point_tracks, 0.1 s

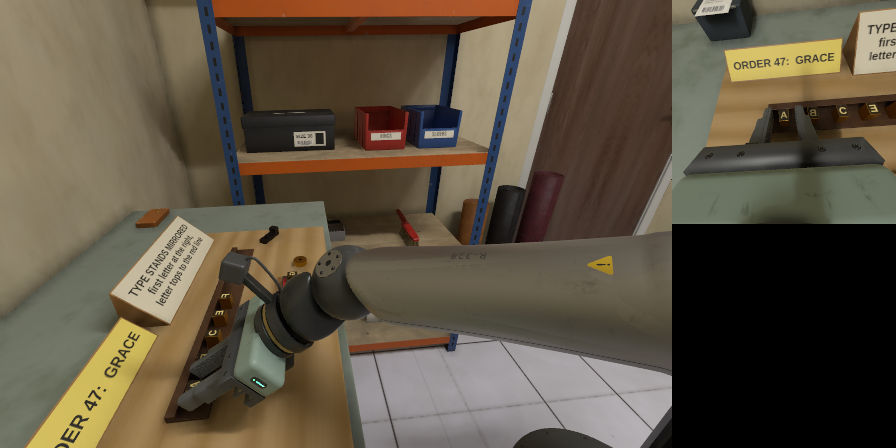R -165 189 362, -80 57 19, -10 -44 89, 31. Camera 376, -2 -90 -44
0: (273.1, 330.4, 0.339)
1: (189.8, 402.3, 0.339)
2: (202.8, 363.1, 0.385)

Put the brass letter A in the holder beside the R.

0: (273.5, 331.5, 0.340)
1: (193.5, 393.9, 0.350)
2: (200.9, 371.6, 0.376)
